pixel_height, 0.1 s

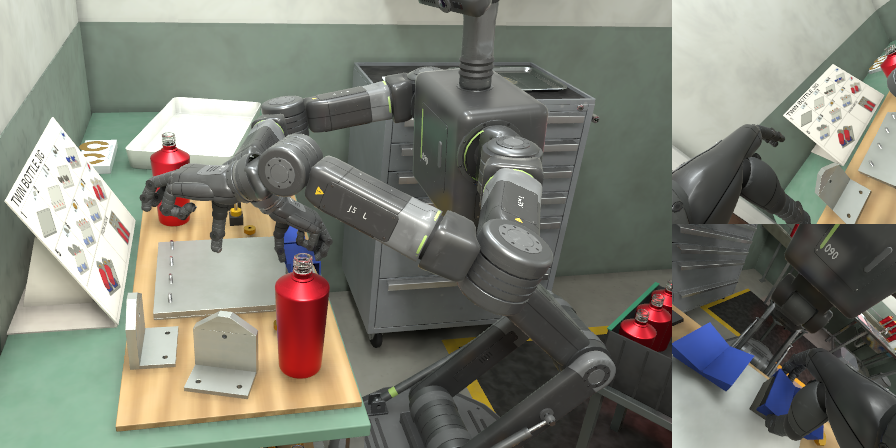R -40 680 1167, 1 100 1, 97 -1 24, 52, tips 16 12 125, 24 79 126, 6 79 125, -10 43 56, -22 42 51. L -205 475 892, -40 91 14, 86 42 -30, 96, tips 16 12 123, 24 -105 124, 6 -106 125, -10 -40 66, -21 -39 60. Base. Camera 762, 2 46 89, 100 -5 0

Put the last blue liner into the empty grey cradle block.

R299256075500500500485t501521497i499490499m500489498r500500500l500500500 Lt500500500i500500501m500500500r500500500l500500500 B500500500
